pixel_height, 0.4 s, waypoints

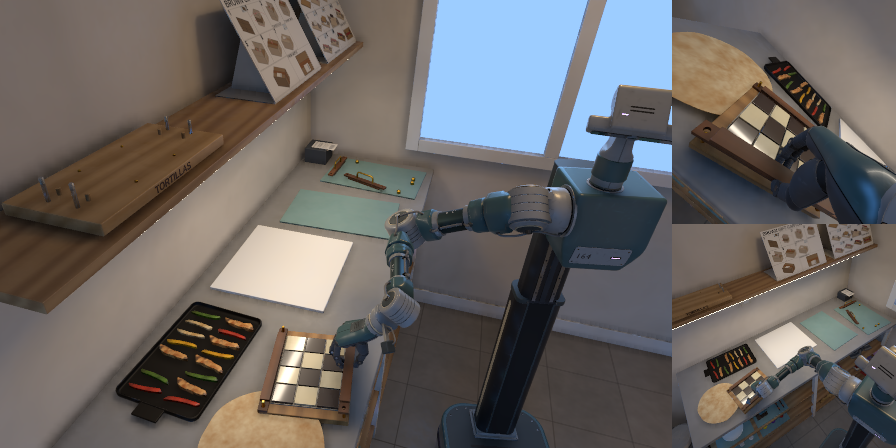R 64 939 833, -1 100 3, -99 -2 14, 18, tips 15 29 124, 24 62 126, 7 63 125, -10 42 56, -22 41 51. Base. Camera 1009, 2 53 84, 100 -3 0

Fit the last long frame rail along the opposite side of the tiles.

R348362067501500500485t503523492i498486495m499489495r500500500l501499501 B500500500
